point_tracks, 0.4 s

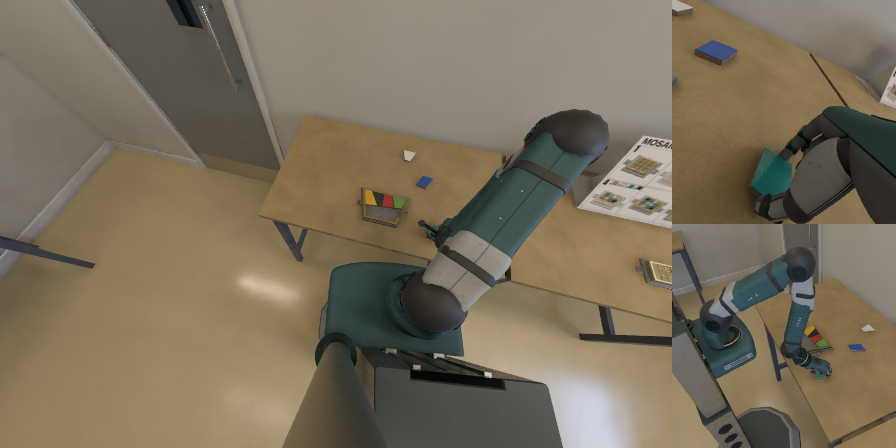R 398 30 899, -9 26 96, 80 -56 23, 30, tips 15 14 125, 15 75 125, 6 44 71. Base. Head 5 66. Camera 849, 0 -41 -91
0: (452.1, 222.6, 0.784)
1: (429.9, 234.0, 0.893)
2: (438.6, 226.9, 0.905)
3: (0.015, 0.014, 0.125)
4: (0.015, 0.075, 0.125)
5: (0.006, 0.044, 0.071)
base: (0.000, 0.000, 0.000)
head: (0.090, 1.149)

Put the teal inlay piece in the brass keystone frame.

0: (452.4, 219.0, 0.766)
1: (431.1, 230.4, 0.877)
2: (437.1, 225.2, 0.885)
3: (0.015, 0.025, 0.124)
4: (0.016, 0.065, 0.124)
5: (0.006, 0.044, 0.068)
